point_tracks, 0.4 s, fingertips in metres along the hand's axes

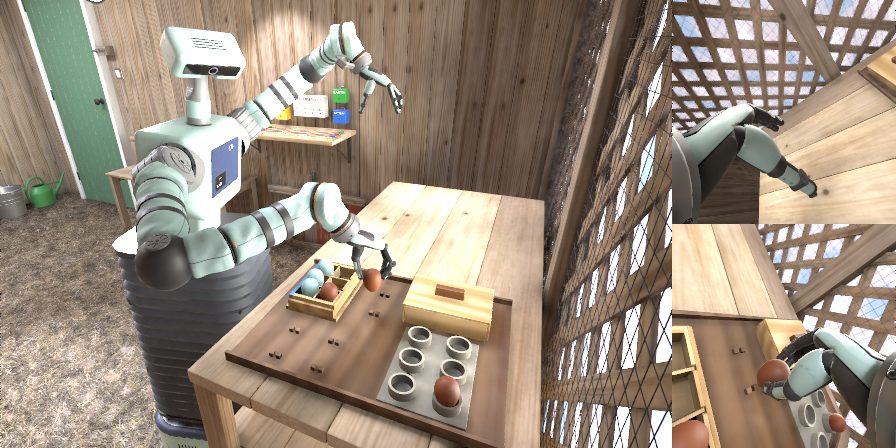R 78 106 816, 7 92 39, 99 -11 7, 33, tips 13 16 105, 18 61 105, 3 61 105. L 119 -311 1043, 3 90 43, -99 -3 13, 81, tips 13 10 103, 18 -89 104, 3 -90 105. Base. Camera 550, -2 -91 -42
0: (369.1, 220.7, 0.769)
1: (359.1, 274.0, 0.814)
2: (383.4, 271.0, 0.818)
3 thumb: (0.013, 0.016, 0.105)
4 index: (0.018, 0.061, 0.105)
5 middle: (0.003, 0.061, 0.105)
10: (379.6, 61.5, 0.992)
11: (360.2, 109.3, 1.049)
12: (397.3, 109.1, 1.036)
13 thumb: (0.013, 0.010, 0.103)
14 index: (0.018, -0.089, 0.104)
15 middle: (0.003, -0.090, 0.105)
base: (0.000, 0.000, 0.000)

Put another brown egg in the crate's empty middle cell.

0: (339.6, 213.1, 0.820)
1: (332.8, 263.8, 0.862)
2: (348.3, 260.7, 0.873)
3 thumb: (0.014, 0.023, 0.104)
4 index: (0.018, 0.057, 0.104)
5 middle: (0.003, 0.058, 0.105)
10: (379.5, 61.5, 0.991)
11: (360.1, 109.3, 1.049)
12: (397.2, 109.1, 1.036)
